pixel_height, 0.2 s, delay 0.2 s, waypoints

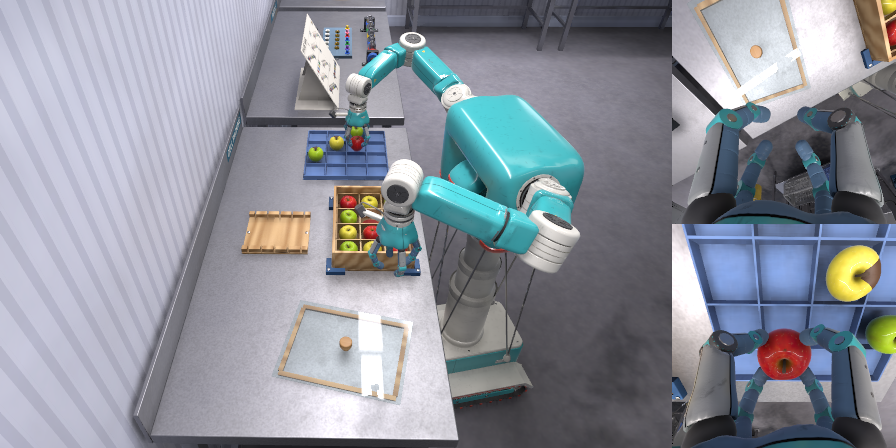R 71 973 1535, -1 100 0, 71 1 70, 49, tips 0 -30 123, 30 0 122, 0 32 123, -32 0 123. L 121 771 734, 0 100 0, -20 0 98, 42, tips 0 28 123, 28 0 123, 0 -28 123, -28 0 123. Base. Camera 1067, 0 67 74, 100 0 0

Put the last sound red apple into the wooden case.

R359138144499500500485t500514495i481500492m500478491r522500491 L392261295500500500501t500500500i500500500m500499501r500500500 B500500500
